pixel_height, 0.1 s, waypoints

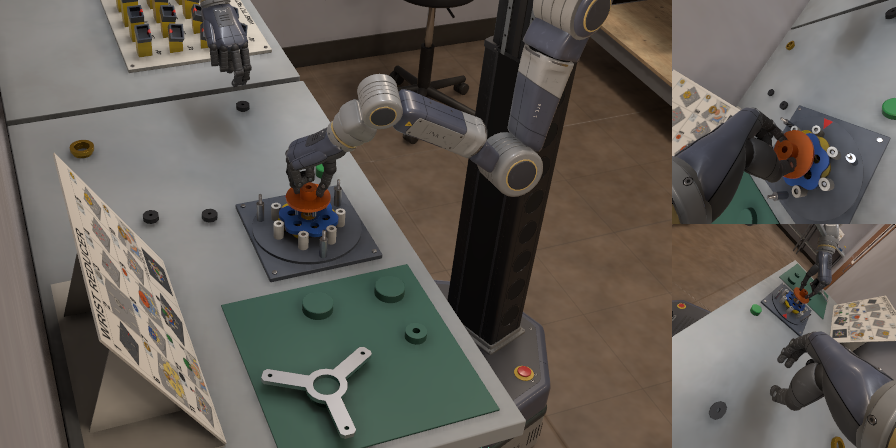R -165 992 1706, 0 100 0, 42 0 -91, 37, tips 15 21 124, 24 73 125, 6 73 125, -10 41 66, -22 39 59. L -9 1027 1376, -1 100 1, 99 1 -17, 13, tips 15 -28 124, 15 -66 126, 6 -45 63, -10 -43 56, -22 -41 51. Base. Camera 1125, 2 63 78, 100 -4 0

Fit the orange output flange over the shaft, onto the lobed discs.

R234073133500499500499t500500500i500500500m500499500r500500500l500500500 L307190093500500499487t501488496i501513497m500500500r500500500l501501500 B500500500
